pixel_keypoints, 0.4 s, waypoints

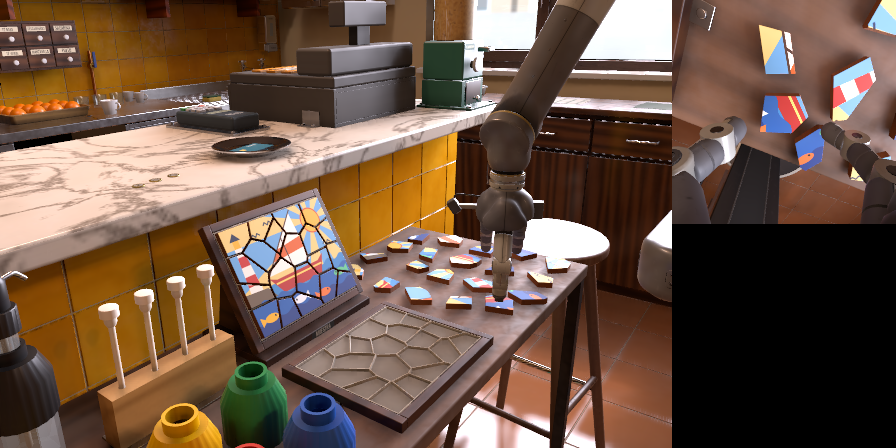R 307 100 1078, 3 94 33, 27 -32 91, 75, tips 0 -50 176, 30 124 157, 0 48 178, -30 124 157. Base. Camera 517, -3 -94 -33

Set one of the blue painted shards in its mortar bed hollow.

R666490504659597502664565504t500500500i500500500m500501500r500500500
